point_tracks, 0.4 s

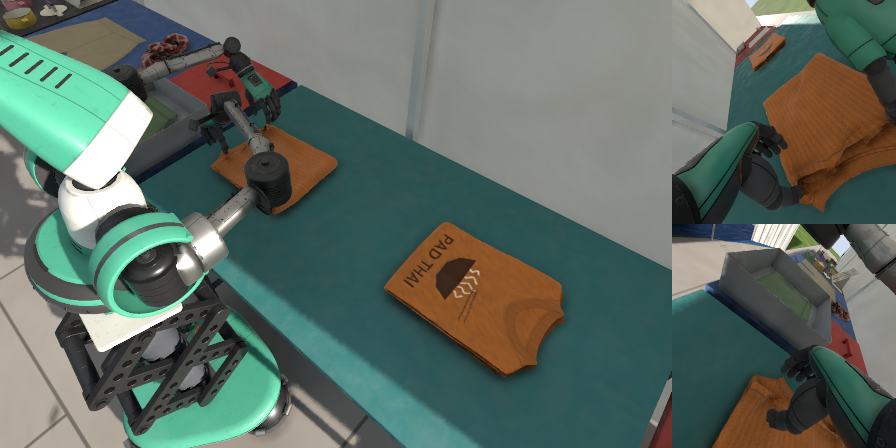R -364 -241 1273, 5 63 77, -73 -50 46, 56, tips 15 12 124, 21 83 125, 4 83 125, -13 83 121, -28 86 109. L -243 -357 1361, 5 63 77, -75 -49 45, 57, tips 15 -11 124, 21 -82 125, 4 -82 126, -12 -83 121, -28 -86 109. Base. Camera 902, -5 -63 -77
0: (205.4, 112.1, 1.180)
1: (224.5, 149.9, 1.255)
2: (209.6, 139.7, 1.290)
3: (0.015, 0.012, 0.124)
4: (0.021, 0.083, 0.125)
5: (0.004, 0.083, 0.125)
6: (-0.013, 0.083, 0.121)
7: (-0.028, 0.086, 0.109)
10: (253.9, 82.2, 1.268)
11: (253.5, 110.5, 1.378)
12: (269.0, 119.2, 1.344)
13: (0.015, -0.011, 0.124)
14: (0.021, -0.082, 0.125)
15: (0.004, -0.082, 0.126)
16: (-0.012, -0.083, 0.121)
17: (-0.028, -0.086, 0.109)
base: (0.000, 0.000, 0.000)

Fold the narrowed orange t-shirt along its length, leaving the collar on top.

0: (211.0, 123.5, 1.190)
1: (229.7, 160.5, 1.265)
2: (214.6, 150.0, 1.300)
3: (0.015, 0.011, 0.124)
6: (-0.013, 0.084, 0.122)
10: (261.4, 91.8, 1.282)
11: (260.4, 119.0, 1.392)
12: (276.0, 127.9, 1.358)
13: (0.015, -0.010, 0.124)
15: (0.004, -0.083, 0.126)
16: (-0.012, -0.084, 0.121)
